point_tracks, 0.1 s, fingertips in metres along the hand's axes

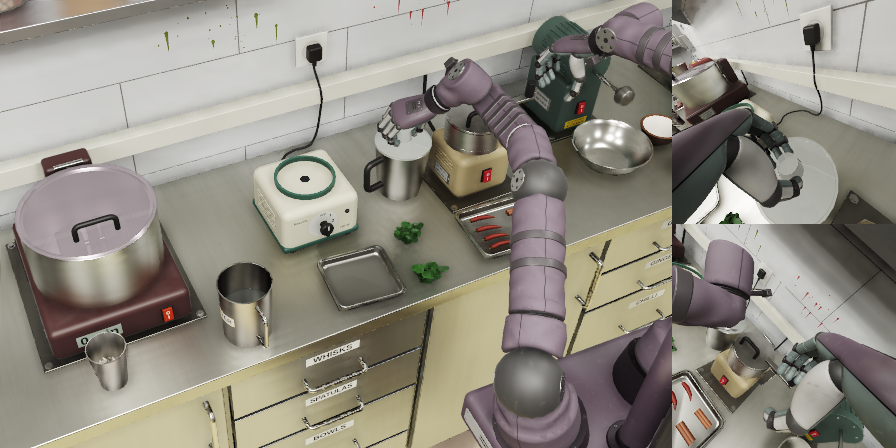R 481 -295 1850, -9 66 74, -68 -59 44, 49, tips 15 10 140, 21 74 141, 4 74 141, -12 74 136, -27 77 121. L 159 -215 1985, -5 45 89, 100 1 4, 29, tips 16 -19 140, 22 -62 140, 4 -64 139, -12 -58 136, -27 -62 120. Camera 1399, 3 -72 -70
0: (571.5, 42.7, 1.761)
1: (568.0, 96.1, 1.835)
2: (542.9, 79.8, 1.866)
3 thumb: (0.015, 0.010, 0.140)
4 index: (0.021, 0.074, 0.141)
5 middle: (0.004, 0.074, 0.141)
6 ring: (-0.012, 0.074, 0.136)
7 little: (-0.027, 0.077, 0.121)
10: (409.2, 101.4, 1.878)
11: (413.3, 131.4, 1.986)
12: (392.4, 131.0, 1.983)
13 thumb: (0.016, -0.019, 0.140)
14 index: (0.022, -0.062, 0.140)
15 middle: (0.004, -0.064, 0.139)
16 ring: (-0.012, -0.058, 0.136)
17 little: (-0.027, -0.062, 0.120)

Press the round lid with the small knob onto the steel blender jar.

0: (571.1, 42.6, 1.762)
1: (567.7, 96.0, 1.836)
2: (542.6, 79.7, 1.866)
4 index: (0.021, 0.075, 0.141)
10: (408.1, 109.1, 1.893)
11: (409.6, 138.7, 2.000)
12: (395.0, 138.6, 1.999)
13 thumb: (0.017, -0.040, 0.135)
14 index: (0.021, -0.053, 0.137)
15 middle: (0.004, -0.059, 0.139)
